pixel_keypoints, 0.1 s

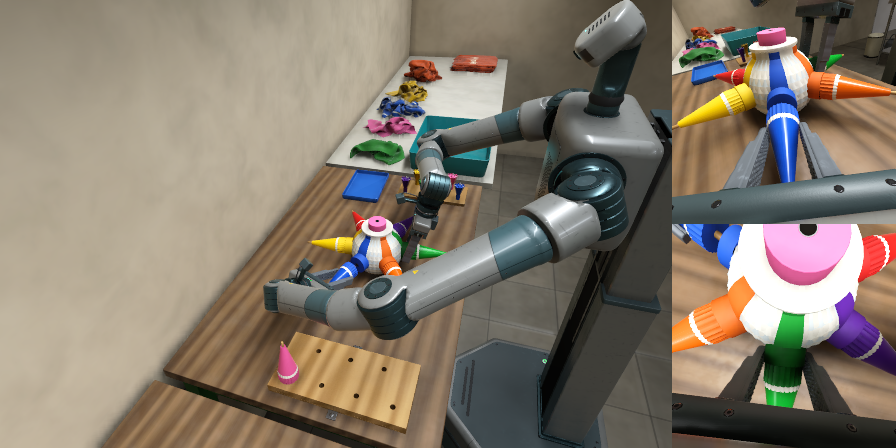R 228 89 1322, -20 75 63, 24 -59 77, 56. L 18 158 1240, 63 -9 77, 74 37 -56, 45. Base. Camera 930, -5 -81 -59

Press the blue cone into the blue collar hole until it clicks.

R582497500570550502571530496 L479589500513583502499571498 B500500500
